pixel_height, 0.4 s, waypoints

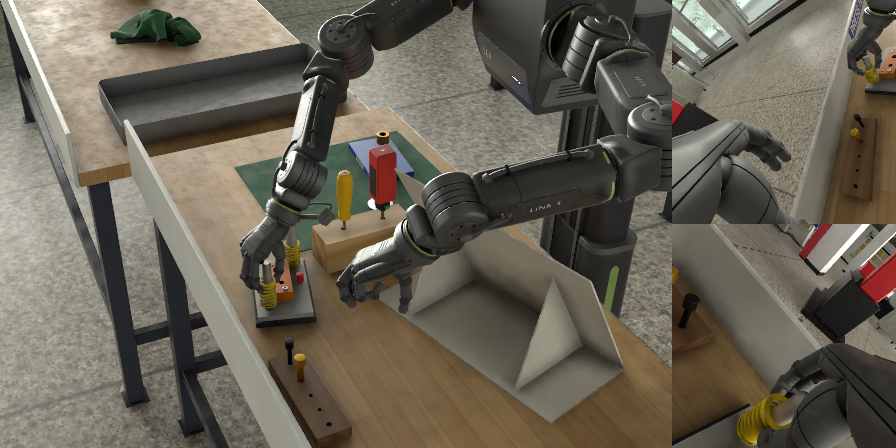R -132 1011 1307, 0 100 -4, -78 -2 -63, 26, tips 13 18 105, 20 57 106, 6 56 106, -8 34 52, -18 33 47. L 51 797 986, 0 100 0, 96 0 -28, 56, tips 12 -5 105, 20 -74 106, 5 -74 106, -8 -34 56, -18 -33 50. Base. Camera 1093, 0 56 83, 100 1 0

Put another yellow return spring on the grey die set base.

R265282080500500500485t500507499i499496499m500498499r500500500l500500500 L377300295500500500501t500500500i500500500m500499500r500500499l500500500 B500500500
